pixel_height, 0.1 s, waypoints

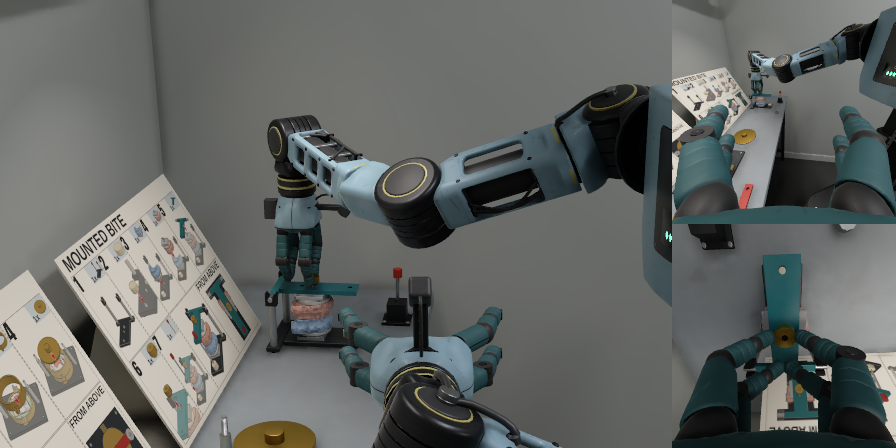R -75 564 1529, -1 100 -1, -19 -1 -98, 18, tips 18 -16 130, 19 18 131, -19 6 127, -19 -6 128. L 64 380 855, 6 7 100, 100 0 -6, 112, tips 19 66 131, 19 -66 131, -19 -66 131, -19 66 131. Base. Camera 679, -1 30 95, 100 3 0

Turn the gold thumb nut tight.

R303272113500569500486t500509497i500485495m500496498r500504498 L419336298 B500500500
